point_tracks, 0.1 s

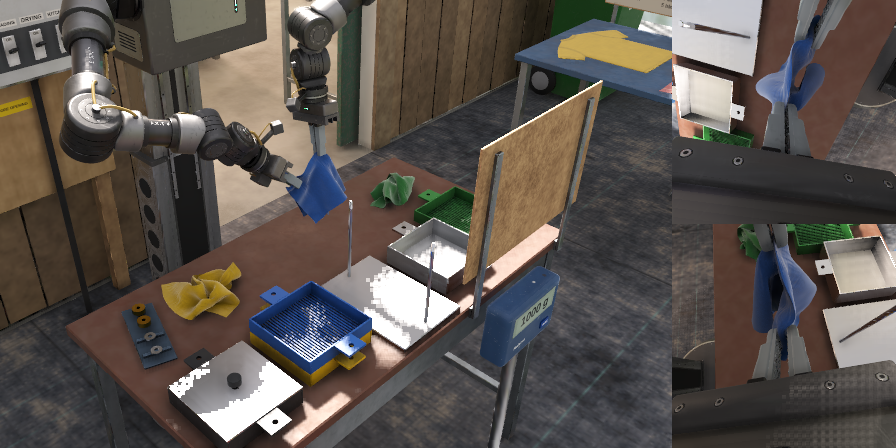R -99 -98 1653, 58 34 74, 71 23 -67, 10. L -39 -176 1673, 9 91 41, -71 -23 67, 2. Base. Camera 1049, 1 -83 -55
0: (258.8, 160.0, 1.565)
1: (288.5, 179.8, 1.663)
2: (296.9, 182.2, 1.644)
10: (313.1, 99.4, 1.624)
11: (315.2, 148.2, 1.680)
12: (321.7, 149.7, 1.666)
base: (0.000, 0.000, 0.000)

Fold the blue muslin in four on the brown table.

0: (260.5, 144.7, 1.553)
1: (286.8, 171.1, 1.649)
2: (294.1, 173.5, 1.633)
10: (319.5, 99.9, 1.641)
11: (314.5, 148.3, 1.697)
12: (325.4, 151.3, 1.673)
